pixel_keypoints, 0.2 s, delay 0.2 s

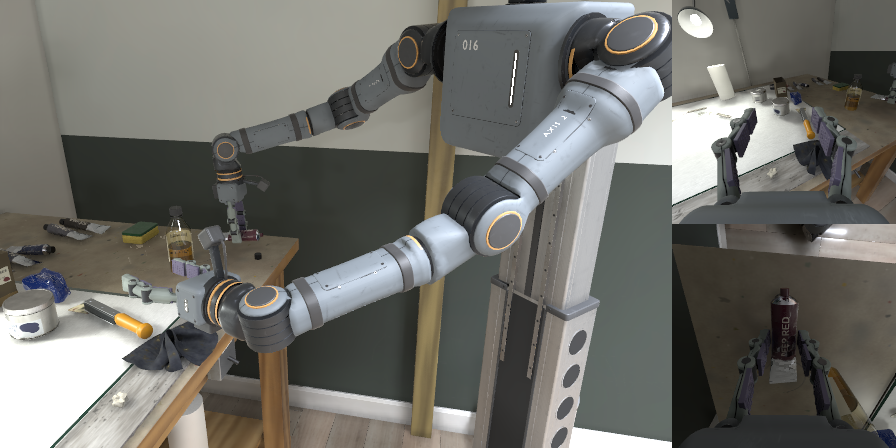R -255 23 1357, 9 93 35, -18 36 -92, 37. L -268 76 766, -80 -18 57, 59 -22 77, 73. Camera 1484, 0 -93 -36

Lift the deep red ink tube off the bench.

R383452396394518398391529399 L380611497347585491308570509
